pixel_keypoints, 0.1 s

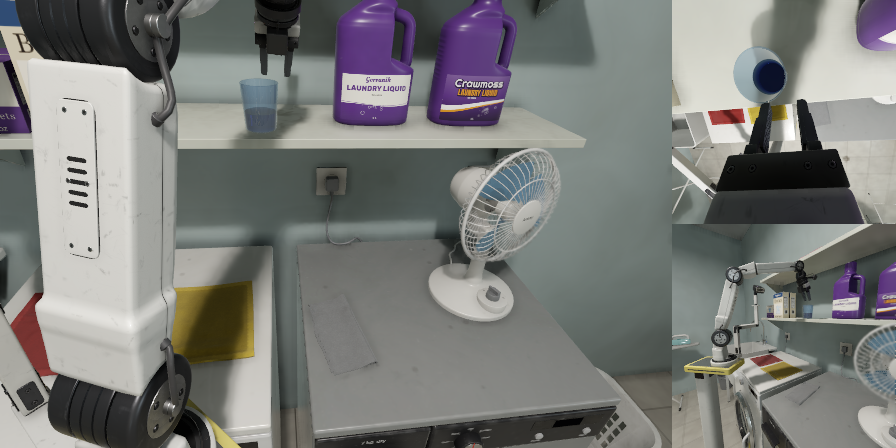R -106 -276 672, -16 51 84, 98 2 18, 29. Camera 643, 5 -85 -52

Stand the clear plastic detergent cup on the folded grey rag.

R441168523
